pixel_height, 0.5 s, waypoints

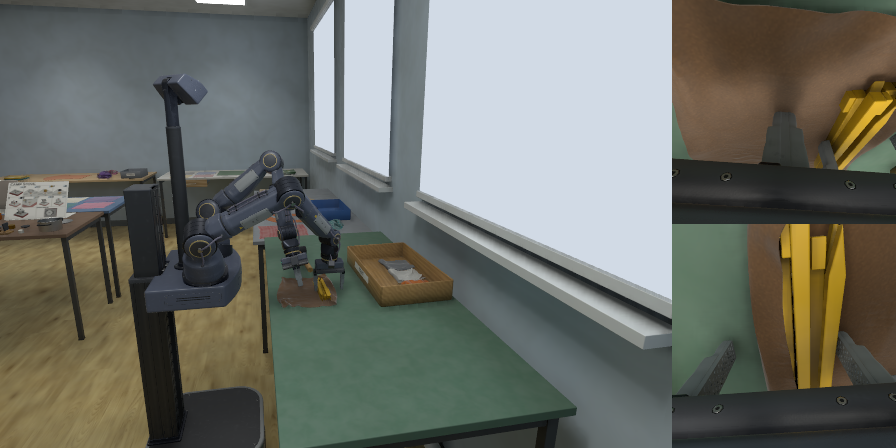R -30 669 1561, -2 99 10, -98 0 -20, 96. L -151 671 1600, 26 89 -38, 96 -20 19, 0. Base. Camera 688, 0 25 97, 100 0 0

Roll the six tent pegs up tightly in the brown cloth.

R327283035500500500499 L299279029500499500515 B500500500
